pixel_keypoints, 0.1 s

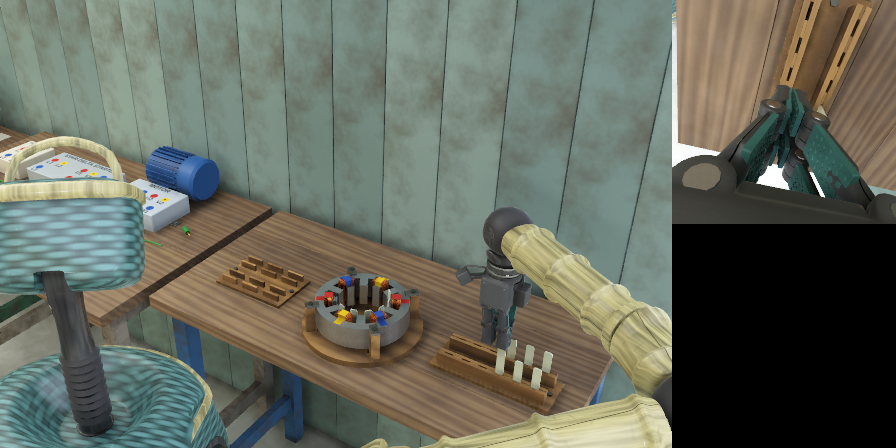R 303 213 1405, 2 87 50, 56 -42 71, 1. Camera 1007, -1 -87 -50

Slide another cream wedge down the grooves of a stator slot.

R657557492650641494654635491
